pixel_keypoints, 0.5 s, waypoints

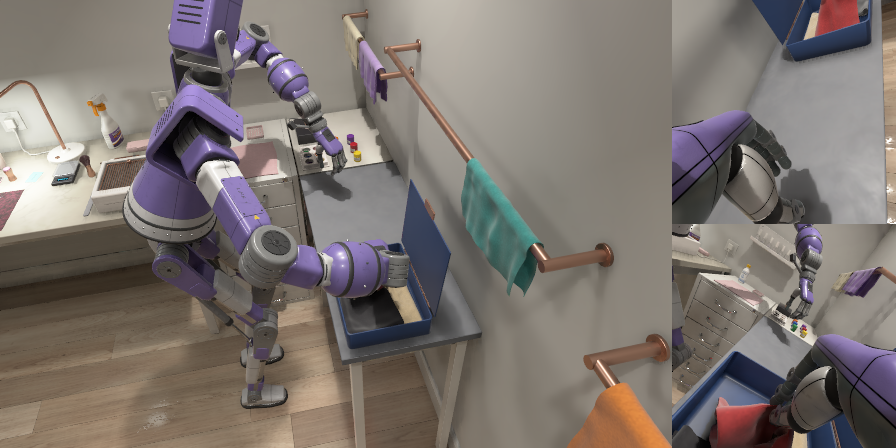R 85 118 1264, -4 53 84, -16 -84 52, 0, tips 15 38 125, 22 52 126, 3 52 126, -12 47 122. L -27 -190 1630, -5 70 71, -79 -46 41, 36, tips 15 -21 125, 21 -72 125, 4 -72 125, -12 -73 122. Base. Camera 1757, -6 -75 -65

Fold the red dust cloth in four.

R534498478531549469529540471t500514496i498493498m500496498r500501500 L492372500t500500500i500500500 B500500500
